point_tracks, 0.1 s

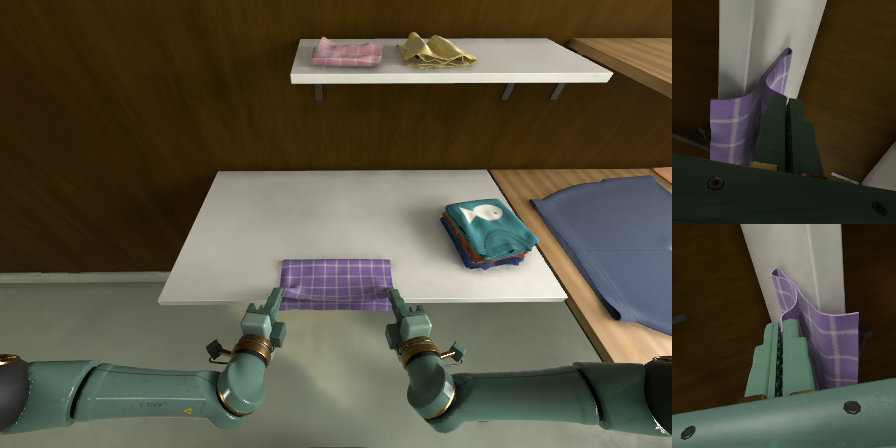R 131 163 598, -14 -54 83, 0 84 54, 2. L -133 160 601, 14 -54 83, 1 -84 -55, 2. Base. Head 0 48. Camera 1346, 0 -67 -74
0: (414.4, 344.8, 0.498)
1: (394.1, 292.3, 0.592)
2: (392.9, 299.0, 0.604)
10: (255.4, 342.7, 0.502)
11: (275.5, 290.7, 0.595)
12: (276.5, 297.5, 0.607)
base: (0.000, 0.000, 0.000)
head: (0.002, 0.836)

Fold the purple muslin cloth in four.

0: (413.8, 350.9, 0.503)
1: (393.9, 296.6, 0.594)
2: (392.8, 302.4, 0.605)
10: (256.1, 348.7, 0.506)
11: (275.5, 294.4, 0.595)
12: (276.8, 301.4, 0.610)
